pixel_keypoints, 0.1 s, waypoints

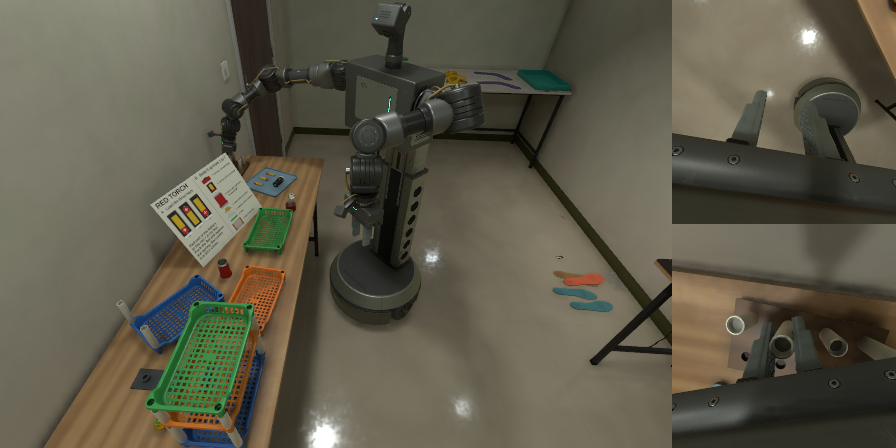R -584 -322 1702, -33 78 53, -29 -62 73, 18. L 69 34 898, 0 77 64, -53 -55 65, 36. Base. Camera 943, 1 -76 -65

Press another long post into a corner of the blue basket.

R392371494388404498388402490 L526465499518509500530526500 B500500501
